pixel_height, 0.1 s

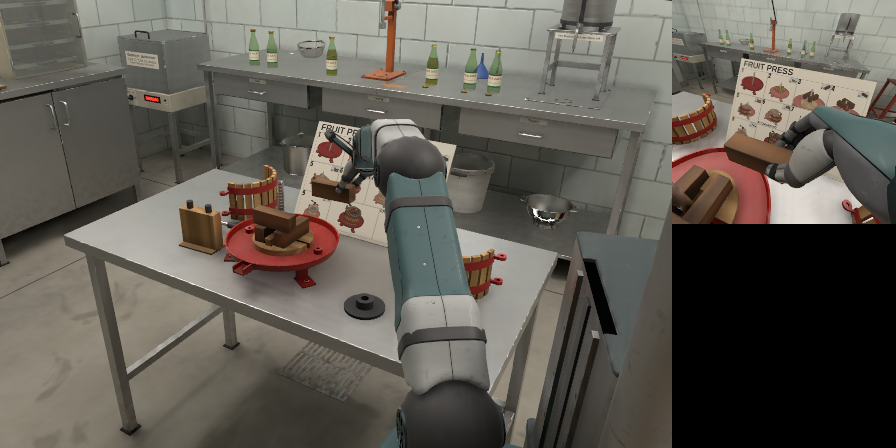R 25 511 1247, -48 82 30, 53 0 85, 24, tips 15 25 124, 21 64 126, 4 65 125. Base. Camera 716, 0 44 90, 100 -1 0

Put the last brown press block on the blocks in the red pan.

R344185204500500500486t505527491i499481493m500491496 B547500493
